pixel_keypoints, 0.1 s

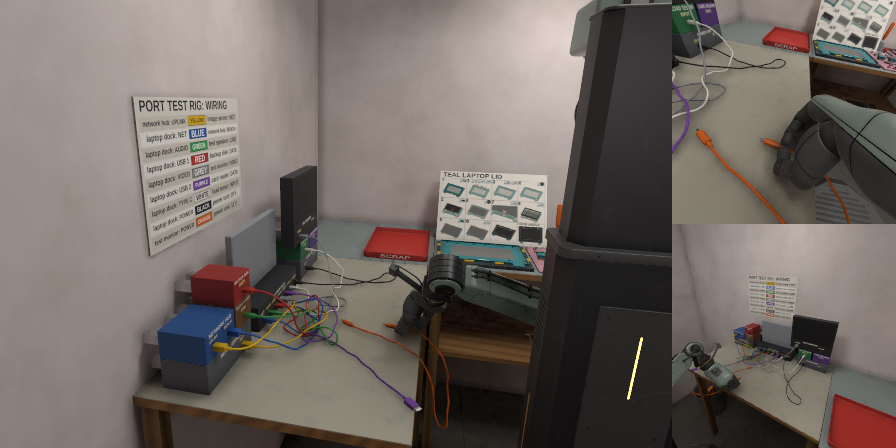R 159 264 1091, -42 84 34, 38 -18 91, 0, tips 22 44 129, 25 66 131, 8 52 89, -13 49 79. Base. Camera 545, 1 -96 -27

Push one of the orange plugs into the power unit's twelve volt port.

Rt500504500i500495500m500500500r500500500 B500500500
